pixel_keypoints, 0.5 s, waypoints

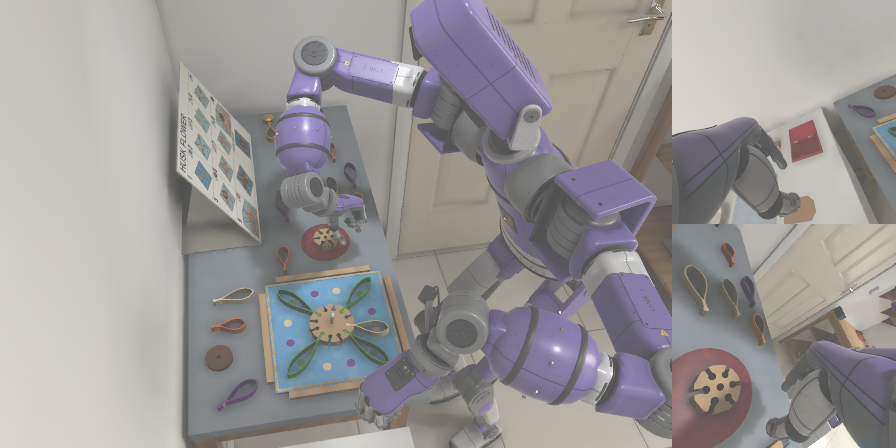R 33 23 1393, 23 79 57, 65 -56 52, 24, tips 15 20 125, 15 74 126, 6 43 74, -10 40 66. L 74 289 937, 1 68 73, 90 -32 29, 20, tips 15 -22 124, 15 -71 125, 7 -43 74, -10 -40 66. Base. Camera 1106, -1 -68 -74

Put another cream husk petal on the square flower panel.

R496378583487437593506430585t499501500i500500500m500500501r500500499 L551716500556767499536780500t500500500i500500500m500500500r500500500
